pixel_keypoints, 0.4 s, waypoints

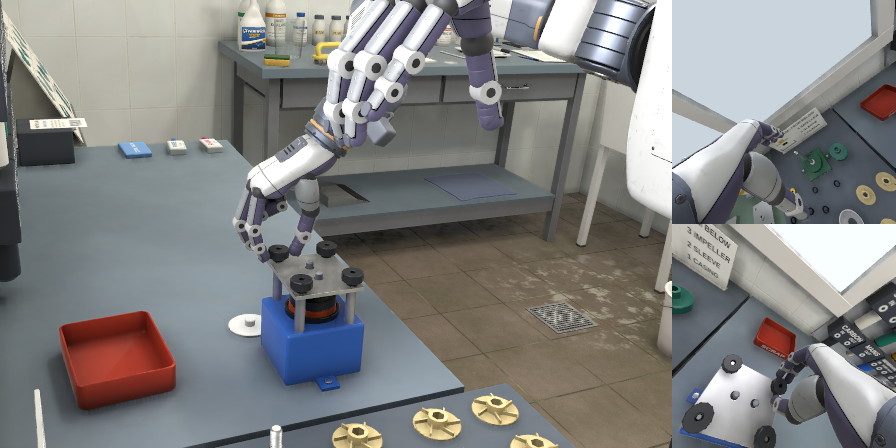R -69 28 880, -6 92 38, -96 6 -29, 25, tips 15 28 124, 24 68 126, 5 68 125, -10 43 56, -22 42 51. L 56 -73 486, -6 92 38, 92 -10 39, 96, tips 15 12 123, 21 -106 124, 4 -106 125, -13 -107 122, -28 -104 102. Base. Camera 505, 6 -92 -38

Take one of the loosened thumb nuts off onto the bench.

R446394498458543474427525520t500498500i500500500m501500500r500498506l501498505 L603100497653336498504346498 B500500500
